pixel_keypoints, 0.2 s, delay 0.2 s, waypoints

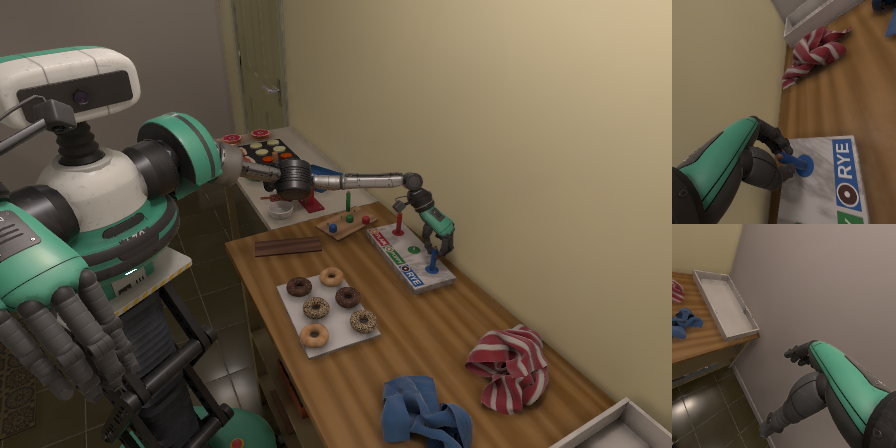R -234 105 390, 0 84 55, 85 29 -44, 96, tips 15 -12 123, 21 106 124, 4 106 125, -13 107 122, -28 104 102. L 288 83 1240, 1 83 56, -80 -33 50, 9, tips 15 -34 124, 24 -59 125, 5 -57 124, -10 -42 56, -22 -41 51. Base. Camera 841, 0 -83 -55

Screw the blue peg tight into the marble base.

R196510499212633499286711500 L602490499590541494604542505t501502500i500496500m500496500r500501500l500500500 B500500500
